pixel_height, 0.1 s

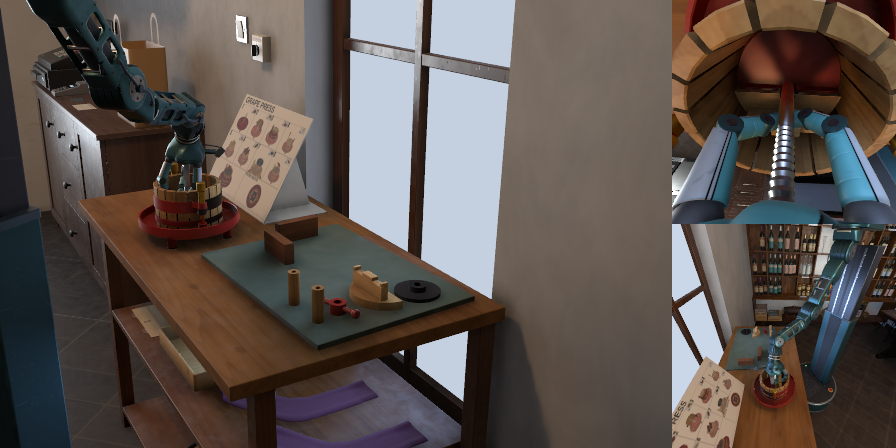R -388 578 1787, -18 98 -5, 4 -5 -100, 10, tips 0 -8 147, 8 5 148, -19 11 153. Base. Camera 678, 0 34 94, 100 0 0

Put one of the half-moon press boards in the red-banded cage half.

R179196101500500500490t500501499i492495494m521488488 B500500500
